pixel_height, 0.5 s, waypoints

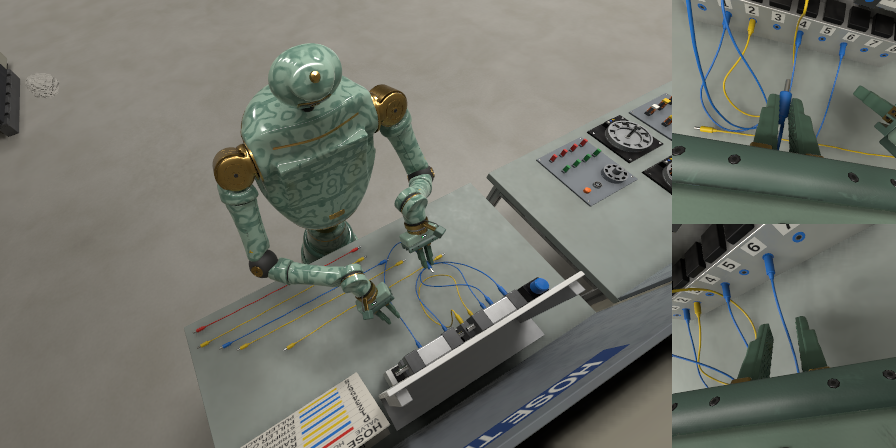R 114 1027 242, 59 71 -38, -79 43 -43, 26. L 225 916 382, 29 79 -54, -89 0 -46, 12. Base. Camera 1132, -6 86 50, 100 6 0

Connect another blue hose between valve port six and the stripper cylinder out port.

R363313151501500500500 L420291201500500500488 B500500500
